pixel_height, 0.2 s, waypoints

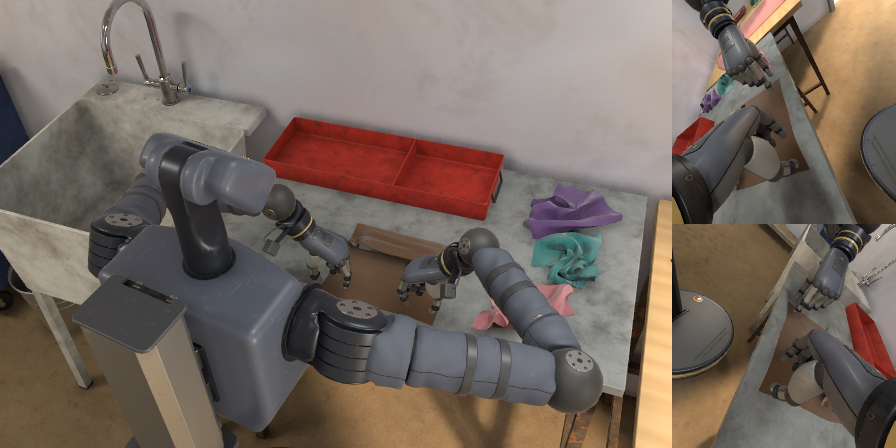R 105 1103 927, 0 100 -1, -88 0 47, 23, tips 15 20 124, 16 74 126, 6 44 74, -10 40 66, -21 40 59. L -76 1102 999, -1 100 0, -96 -1 27, 24, tips 15 -20 125, 15 -73 126, 6 -44 74, -10 -40 66, -21 -39 60. Base. Camera 1141, -4 68 73, 100 6 0

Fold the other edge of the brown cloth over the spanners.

R418308026500500499499t500500500i500500500m500500500r500500500l500500500 L331285026500500500500t500500500i500500500m500500499r500500500l500500500 B500500500
